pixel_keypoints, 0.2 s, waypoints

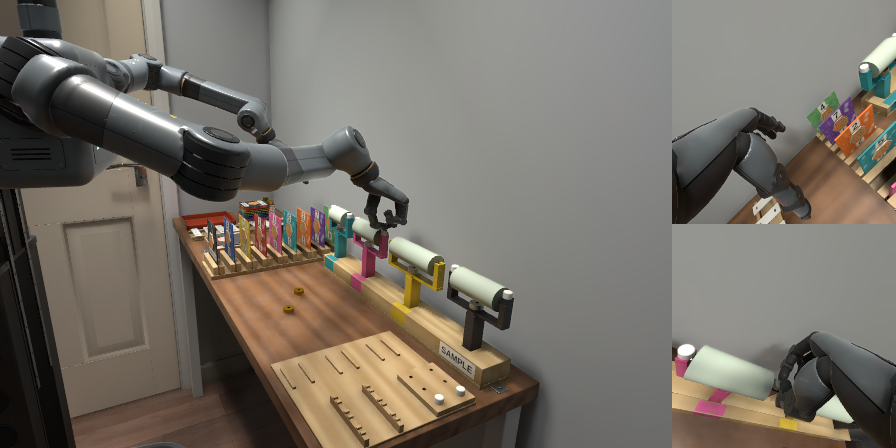R 116 15 995, -2 96 29, 98 -5 21, 0, tips 17 39 108, 24 51 109, 6 44 75, -13 41 67. L -155 -139 1373, -2 96 29, -95 7 -30, 96, tips 17 13 122, 29 -106 123, 6 -107 125, -18 -107 121. Base. Camera 476, 2 -96 -29

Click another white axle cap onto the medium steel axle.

R552431500544508499554508501t501503498i500498499m500500498r500500497
